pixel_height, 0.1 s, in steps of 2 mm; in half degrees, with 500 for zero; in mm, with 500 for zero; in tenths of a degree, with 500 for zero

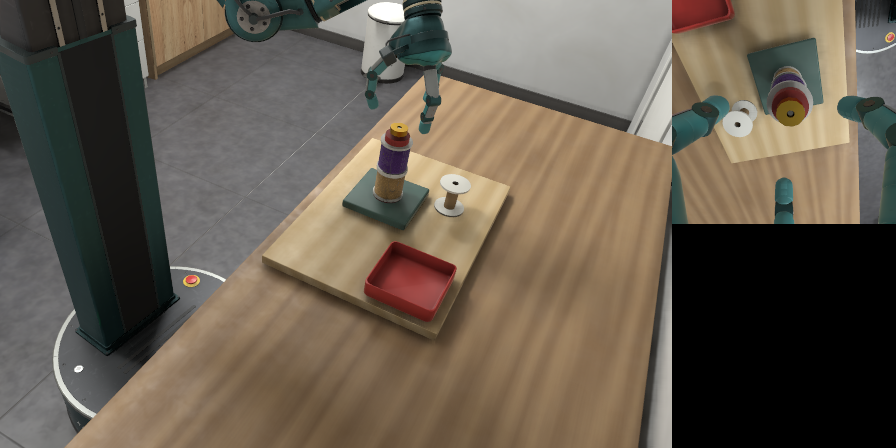R 168 489 885, 0 100 0, -33 0 94, 104, tips 0 -61 152, 52 30 153, -52 30 153. Base. Camera 1520, 6 65 76, 100 -9 0

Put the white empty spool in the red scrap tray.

R427101521500486500511t500495500i505503500m495502500 B500500500
